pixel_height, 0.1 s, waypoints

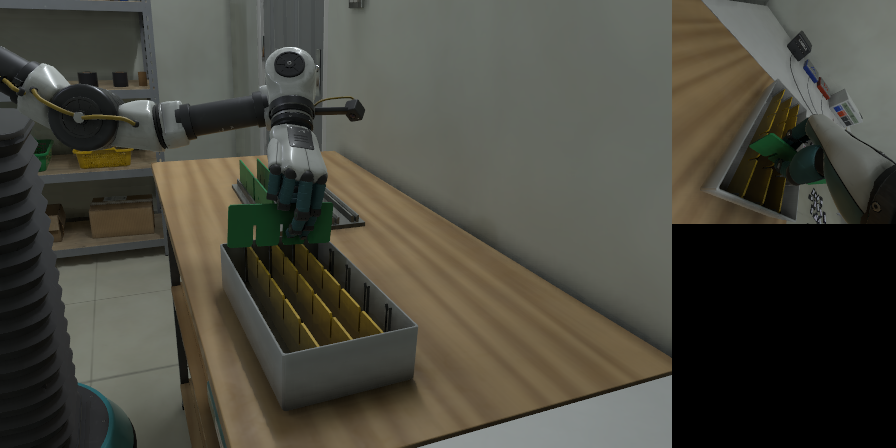R -47 271 698, -17 98 -13, 33 -7 -94, 0, tips 14 39 124, 23 52 125, 6 53 125, -10 43 55, -22 41 51. Base. Camera 375, 1 35 94, 100 -2 0

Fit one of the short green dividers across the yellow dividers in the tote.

R299230098501496501500t502510497i499496498m500495497r500500500l501499501 B500500500
